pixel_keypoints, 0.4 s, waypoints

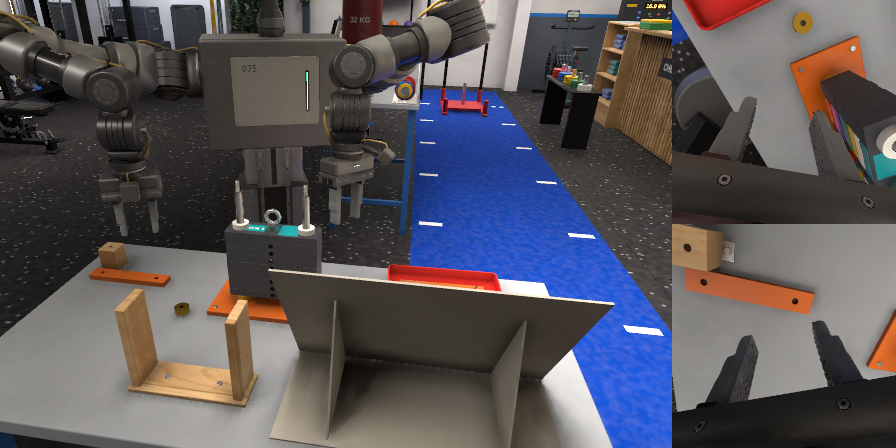R -414 8 1007, -1 90 44, 96 -11 25, 51. L 19 -19 978, -3 94 35, -69 23 -68, 49. Base. Camera 591, 1 -90 -44

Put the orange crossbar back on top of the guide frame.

R285405492282497473309478512 L531463444526560448530534465 B500500500
